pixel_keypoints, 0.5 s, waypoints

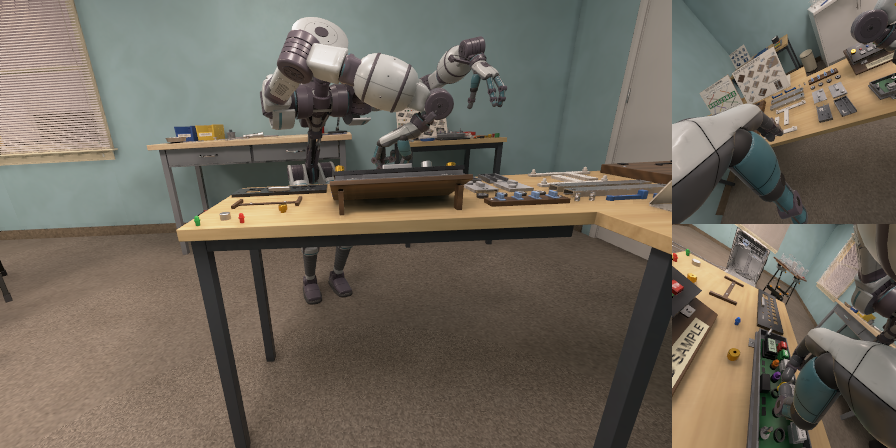R 174 -167 1000, -7 93 36, -91 -20 36, 0, tips 24 44 134, 27 69 136, 9 55 79. L 596 -489 1229, 5 95 31, -30 -28 91, 119, tips 22 14 152, 30 -130 154, 6 -130 154. Base. Camera 969, -5 -95 -31

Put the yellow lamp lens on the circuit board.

R556370502554427502548425502t501507497i502493497m500500500 L648271500 B500500500
